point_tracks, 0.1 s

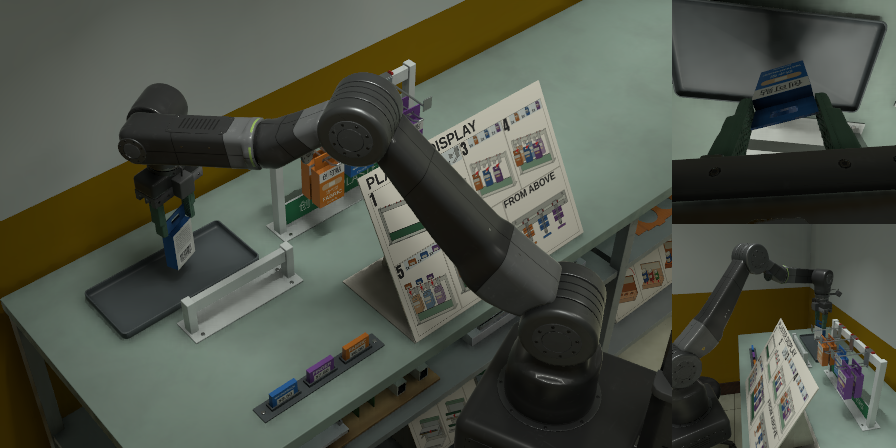R -274 -8 1834, 2 74 67, 62 -53 57, 54. Base. Camera 1363, -2 -74 -67
0: (165.7, 163.7, 1.753)
1: (158.7, 230.0, 1.813)
2: (189.4, 207.0, 1.855)
base: (0.000, 0.000, 0.000)

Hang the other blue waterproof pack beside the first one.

0: (184.2, 151.5, 1.738)
1: (175.2, 215.8, 1.804)
2: (208.7, 198.8, 1.834)
